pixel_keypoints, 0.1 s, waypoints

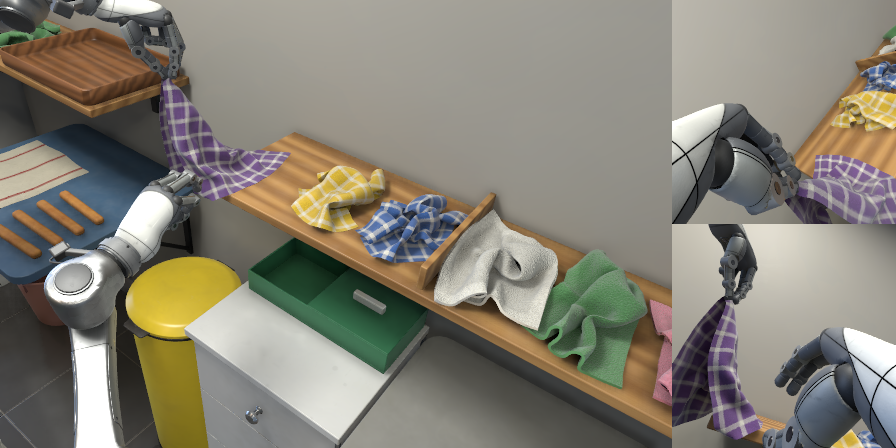R -258 -38 883, 29 -16 94, 45 -85 -28, 45, tips 14 20 134, 25 81 135, 7 81 135, -11 43 71. L -297 -268 912, 16 72 68, -89 40 -21, 0, tips 18 -47 133, 26 -57 135, 6 -55 134, -11 -46 61. Base. Camera 1637, 7 -80 -60

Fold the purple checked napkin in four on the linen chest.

R303479500341491501356438499t500500500m500500500r500501499 L297165490322271492333265491t501483493i497509496m499507497r500501501 B500500500
